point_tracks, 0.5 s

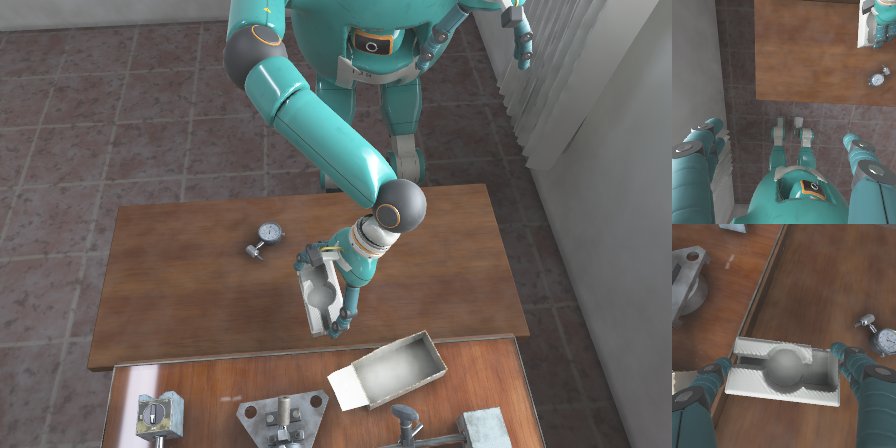R -27 114 801, -47 59 66, -39 -81 44, 115, tips 0 -67 146, 12 59 148, -12 70 146. L 202 -244 716, 0 53 84, -100 6 -4, 126, tips 0 75 145, 12 -74 147, -12 -74 147. Camera 789, 0 -54 -84
0: (355.0, 252.2, 0.722)
1: (334.7, 329.3, 0.772)
2: (303.5, 257.9, 0.831)
3: (0.000, -0.067, 0.146)
4: (0.012, 0.059, 0.148)
5: (-0.012, 0.070, 0.146)
10: (494.5, -21.2, 0.615)
11: (423.1, 59.7, 0.714)
12: (521.2, 54.4, 0.719)
13: (0.000, 0.075, 0.145)
14: (0.012, -0.074, 0.147)
15: (-0.012, -0.074, 0.147)

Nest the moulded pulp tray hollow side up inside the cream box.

0: (367.5, 238.9, 0.693)
1: (375.4, 319.3, 0.742)
2: (308.9, 280.4, 0.769)
3: (0.000, -0.061, 0.148)
4: (0.012, 0.060, 0.149)
5: (-0.012, 0.057, 0.149)
